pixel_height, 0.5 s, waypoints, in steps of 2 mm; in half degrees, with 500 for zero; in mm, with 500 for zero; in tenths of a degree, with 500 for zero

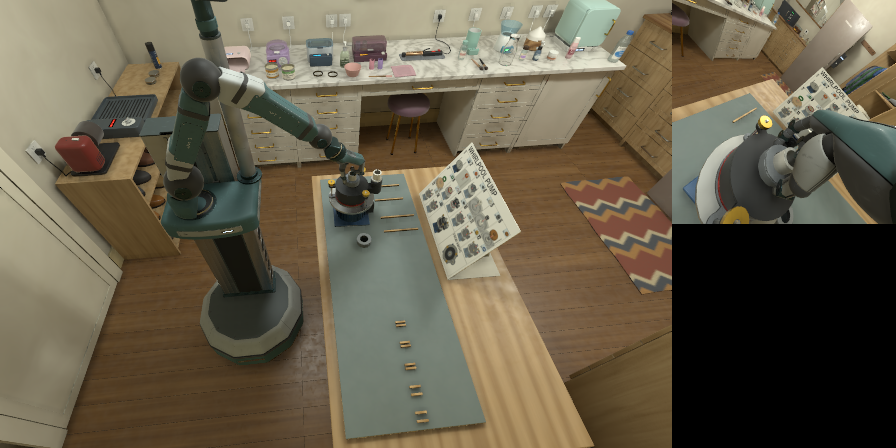R 55 833 887, 0 100 0, 97 0 23, 26, tips -1 17 124, 28 72 125, 6 44 70. Base. Camera 1921, 0 78 63, 100 0 0

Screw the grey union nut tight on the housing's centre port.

R352176544500501500488t518509498i487493498m500500499 B499500500
